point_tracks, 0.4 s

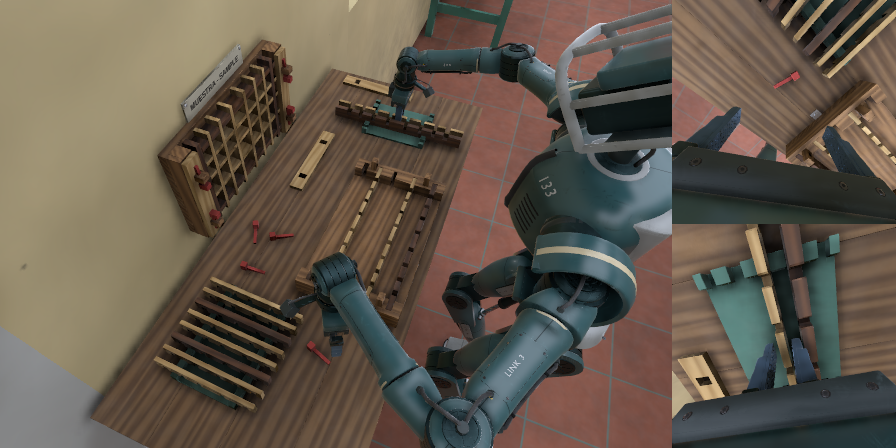R 212 -361 1491, -1 59 81, -37 75 -55, 22. L -6 205 923, -1 58 81, -12 -81 58, 110. Base. Camera 1039, 1 -59 -81
0: (403.4, 84.5, 1.394)
1: (400.5, 110.8, 1.503)
2: (396.8, 118.6, 1.479)
10: (332.2, 296.5, 0.826)
11: (328.5, 294.2, 0.961)
12: (335.5, 353.4, 0.886)
base: (0.000, 0.000, 0.000)

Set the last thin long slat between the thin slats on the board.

0: (403.2, 86.3, 1.398)
1: (399.3, 114.4, 1.501)
2: (397.5, 118.1, 1.490)
10: (332.3, 296.6, 0.826)
11: (328.5, 294.3, 0.961)
12: (335.6, 353.4, 0.886)
